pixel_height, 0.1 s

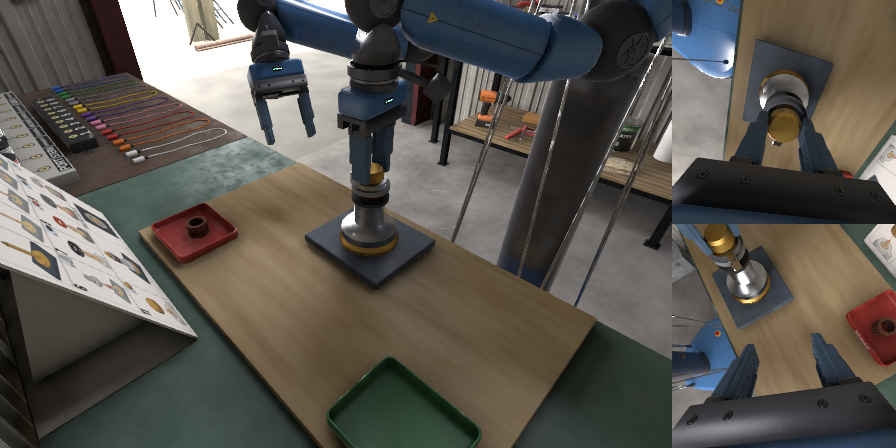R -90 282 657, 22 82 -53, -92 0 -39, 66. L 46 280 514, 0 100 0, -67 0 -75, 39. Base. Camera 441, -2 60 80, 100 3 0

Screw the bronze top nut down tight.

R290132159 L371167161500557500489 B500500500
